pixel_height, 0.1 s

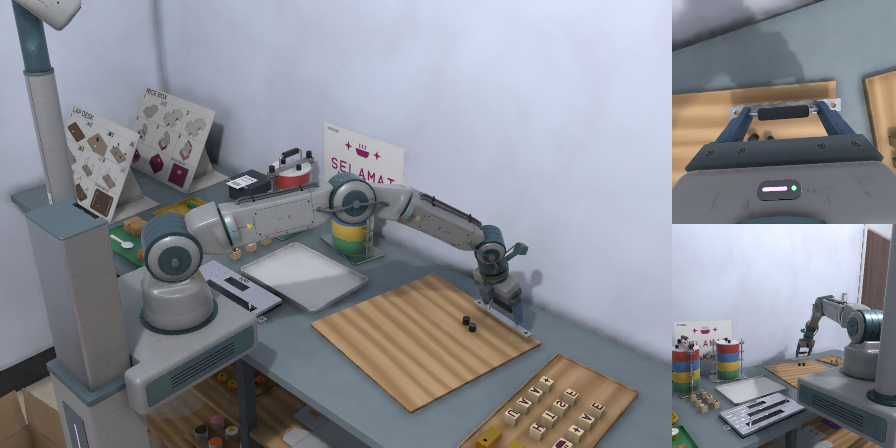R 417 1020 1464, 29 93 20, 58 0 -82, 94. Base. Camera 1091, 0 47 88, 100 -1 0

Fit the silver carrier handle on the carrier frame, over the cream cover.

R503291117500500500490 B500500500
